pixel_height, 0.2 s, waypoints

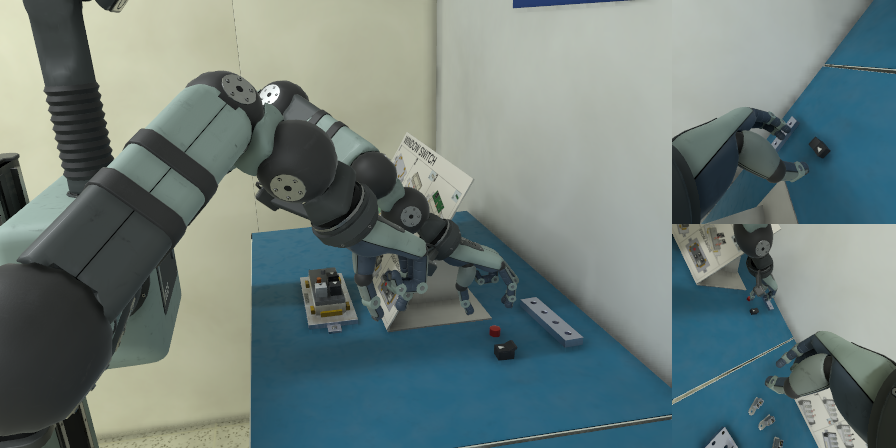R 40 285 512, 1 100 0, 88 -1 48, 8, tips 12 25 105, 13 54 105, 5 36 62, -8 34 55. L 211 422 749, 17 99 1, -98 17 -6, 46, tips 13 -10 104, 20 -69 105, 5 -68 106, -9 -33 56. Base. Camera 517, -2 35 94, 100 6 0

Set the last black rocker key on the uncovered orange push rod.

R388304232500499500499t500499499i499501500m500500500r500500500 L501315072500500499499t500500500i500500500r500500500 B500500500
